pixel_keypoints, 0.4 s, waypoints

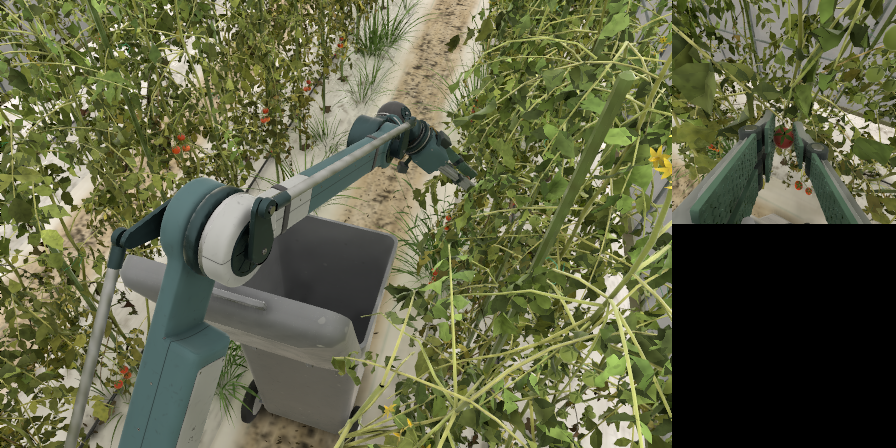R 354 -119 1314, 71 43 55, 7 74 -67, 25. Camera 2098, 1 -68 -74

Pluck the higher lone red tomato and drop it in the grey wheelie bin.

R555429541577453543581467548
